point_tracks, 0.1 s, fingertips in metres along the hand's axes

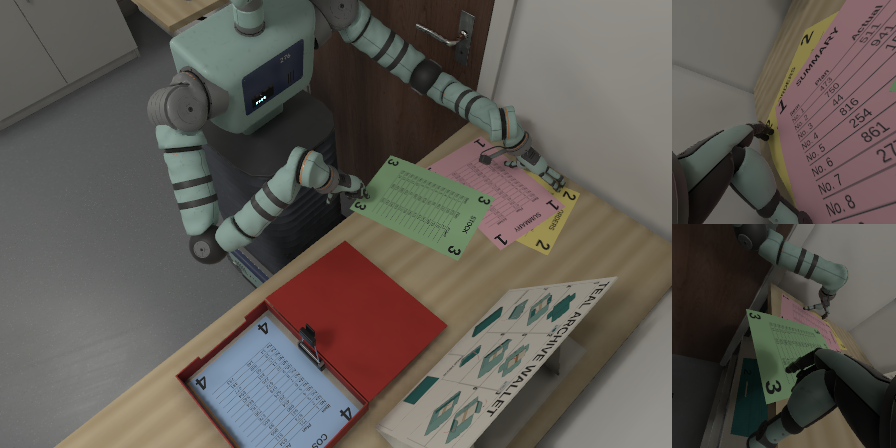R 30 -63 1263, 2 48 88, 99 -14 5, 58, tips 13 -8 104, 13 87 104, 5 37 63. L 501 -119 1311, 27 32 91, -78 -48 40, 81, tips 13 31 89, 18 -110 90, 3 -111 91. Base. Camera 1048, -7 -56 -83
0: (347.3, 170.0, 1.157)
1: (331.7, 199.8, 1.261)
2: (362.9, 195.4, 1.265)
3 thumb: (0.013, -0.008, 0.104)
4 index: (0.013, 0.087, 0.104)
5 middle: (0.005, 0.037, 0.063)
10: (535.0, 155.9, 1.202)
11: (512.8, 168.0, 1.331)
12: (549.5, 185.5, 1.291)
13 thumb: (0.013, 0.031, 0.089)
14 index: (0.018, -0.110, 0.090)
15 middle: (0.003, -0.111, 0.091)
base: (0.000, 0.000, 0.000)

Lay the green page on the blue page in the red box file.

0: (348.6, 165.1, 1.164)
1: (336.2, 197.0, 1.266)
2: (365.9, 195.4, 1.262)
3 thumb: (0.013, -0.005, 0.104)
4 index: (0.013, 0.084, 0.105)
10: (534.9, 156.3, 1.204)
11: (512.7, 168.3, 1.333)
12: (549.4, 185.8, 1.293)
13 thumb: (0.014, 0.030, 0.089)
14 index: (0.020, -0.106, 0.092)
